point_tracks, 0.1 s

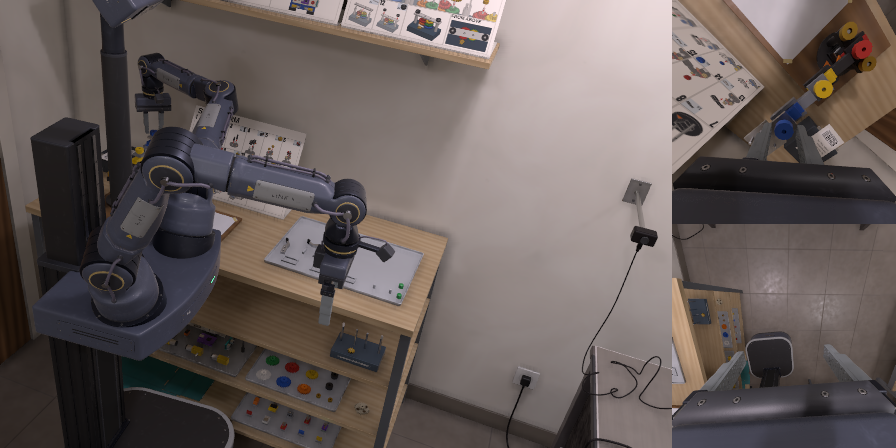R -8 150 1241, -13 84 52, -23 49 -84, 110. L -616 -320 2127, -13 84 52, -92 10 -38, 34. Base. Camera 1136, 13 -84 -52
0: (339.1, 249.0, 1.179)
1: (338.6, 280.4, 1.296)
2: (323.0, 319.2, 1.187)
10: (151.9, 94.5, 2.064)
11: (144.6, 128.5, 2.117)
12: (161.0, 127.9, 2.137)
base: (0.000, 0.000, 0.000)

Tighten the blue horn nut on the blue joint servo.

0: (339.1, 249.0, 1.179)
1: (338.6, 280.5, 1.296)
2: (323.0, 319.3, 1.187)
10: (151.9, 94.6, 2.064)
11: (147.6, 128.5, 2.121)
12: (158.0, 128.1, 2.134)
